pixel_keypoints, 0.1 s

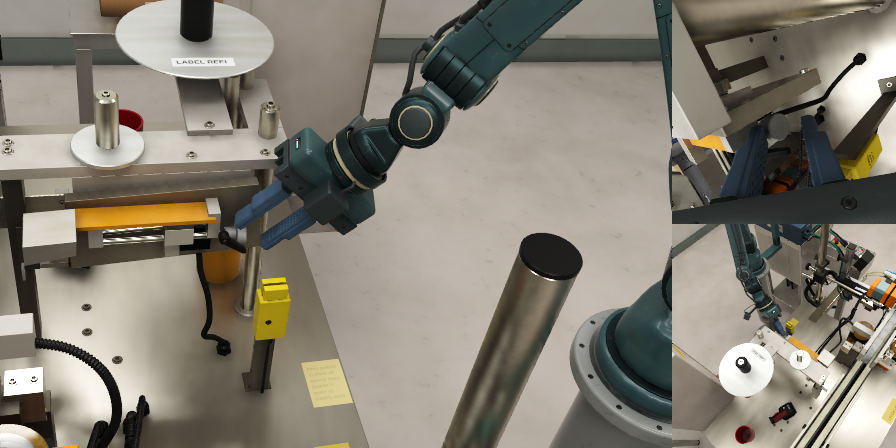R -85 4 913, -77 50 40, 64 56 53, 30. Camera 829, 14 -75 -65

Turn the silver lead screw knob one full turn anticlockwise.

R507419493409489495439523493
